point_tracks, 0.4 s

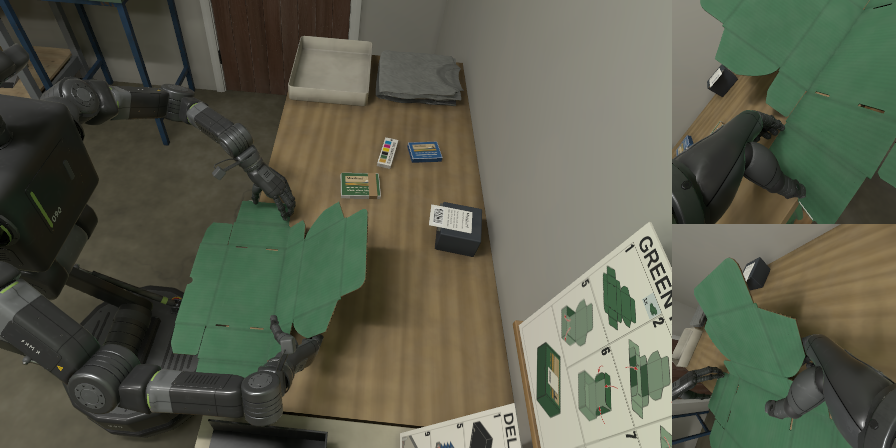R -95 217 993, -32 -50 81, 87 19 46, 70, tips 15 4 124, 20 89 126, 4 89 125, -12 90 122, -27 90 109. L -188 -46 1297, -4 62 78, -87 -41 27, 90, tips 15 6 124, 21 -100 126, 4 -100 125, -12 -99 122, -27 -97 106. Base. Camera 1822, 4 -62 -78
0: (306.3, 361.8, 0.896)
1: (272.7, 319.4, 0.972)
2: (309.9, 323.0, 1.014)
3: (0.015, 0.004, 0.124)
4: (0.020, 0.089, 0.126)
5: (0.004, 0.089, 0.125)
6: (-0.012, 0.090, 0.122)
7: (-0.027, 0.090, 0.109)
10: (266.6, 177.9, 1.203)
11: (253.9, 199.4, 1.312)
12: (285.8, 214.7, 1.282)
13: (0.015, 0.006, 0.124)
14: (0.021, -0.100, 0.126)
15: (0.004, -0.100, 0.125)
16: (-0.012, -0.099, 0.122)
17: (-0.027, -0.097, 0.106)
base: (0.000, 0.000, 0.000)

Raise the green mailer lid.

0: (305.7, 362.1, 0.895)
1: (272.0, 319.6, 0.971)
2: (309.5, 323.2, 1.013)
4: (0.021, 0.089, 0.125)
7: (-0.027, 0.092, 0.108)
10: (266.5, 184.2, 1.221)
11: (254.2, 205.0, 1.330)
12: (285.7, 220.1, 1.300)
14: (0.021, -0.100, 0.125)
15: (0.004, -0.101, 0.125)
16: (-0.012, -0.100, 0.122)
17: (-0.028, -0.099, 0.105)
